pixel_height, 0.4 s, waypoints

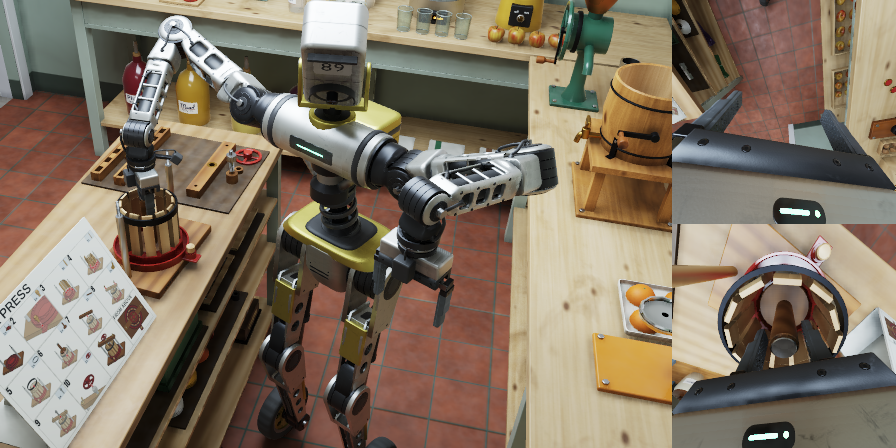R -418 1110 1528, 0 100 1, 49 0 -87, 48. L 167 846 922, 0 100 0, 79 0 -61, 110. Base. Camera 1273, 3 60 80, 100 -5 0

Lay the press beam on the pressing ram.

R146203170 L408301427
